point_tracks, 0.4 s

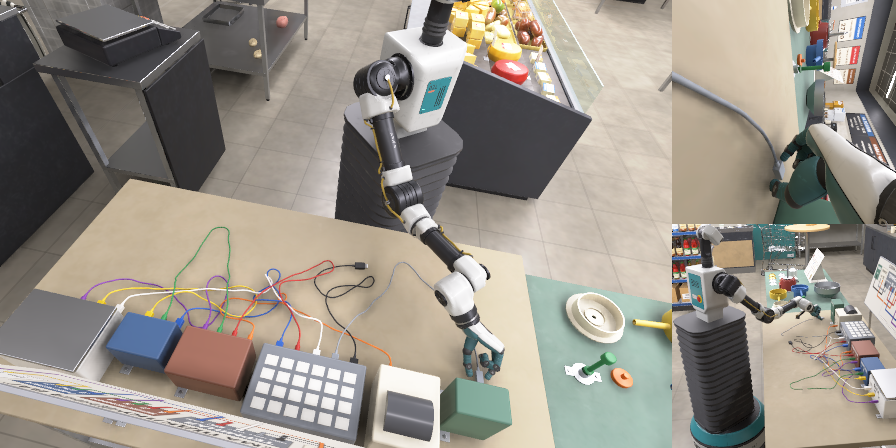R 355 369 901, -15 99 7, 99 15 -4, 16, tips 15 25 125, 15 69 125, 6 43 74, -10 41 66, -22 39 60. Base. Camera 910, 7 -65 -75
0: (486.8, 325.0, 0.893)
1: (470.8, 370.6, 0.901)
2: (485.5, 373.0, 0.900)
3: (0.015, 0.025, 0.125)
4: (0.015, 0.069, 0.125)
5: (0.006, 0.043, 0.074)
6: (-0.010, 0.041, 0.066)
7: (-0.022, 0.039, 0.060)
base: (0.000, 0.000, 0.000)

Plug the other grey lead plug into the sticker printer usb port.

0: (486.5, 325.5, 0.895)
1: (471.6, 371.1, 0.904)
2: (484.3, 373.2, 0.902)
3: (0.015, 0.031, 0.125)
4: (0.015, 0.065, 0.125)
7: (-0.021, 0.039, 0.059)
